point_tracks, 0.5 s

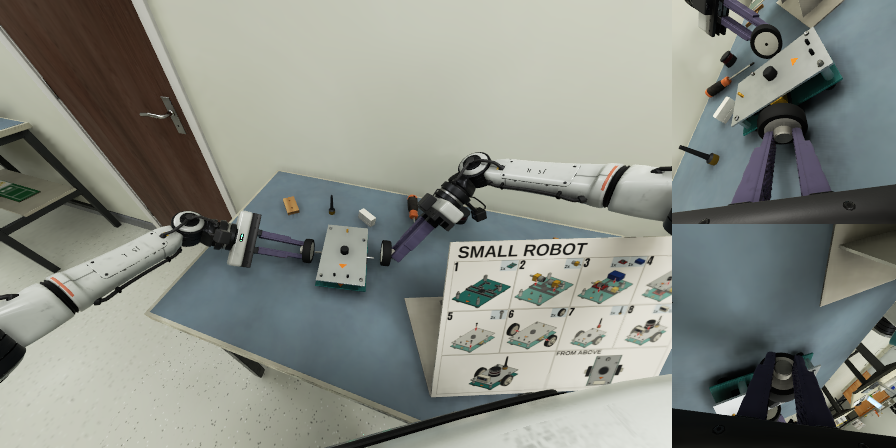R 153 74 564, -61 74 27, -12 26 -96, 23. L -101 70 608, 85 23 47, -12 96 -24, 23. Base. Camera 1369, 0 -70 -72
0: (430.6, 216.5, 0.531)
1: (394.6, 249.2, 0.584)
2: (397.1, 255.6, 0.543)
10: (252.6, 240.2, 0.551)
11: (296.6, 256.5, 0.602)
12: (299.2, 241.0, 0.613)
base: (0.000, 0.000, 0.000)

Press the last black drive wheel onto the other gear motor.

0: (424.3, 223.9, 0.549)
1: (390.4, 256.6, 0.591)
2: (391.4, 259.7, 0.572)
10: (252.4, 240.4, 0.551)
11: (297.2, 252.4, 0.605)
12: (298.4, 245.1, 0.610)
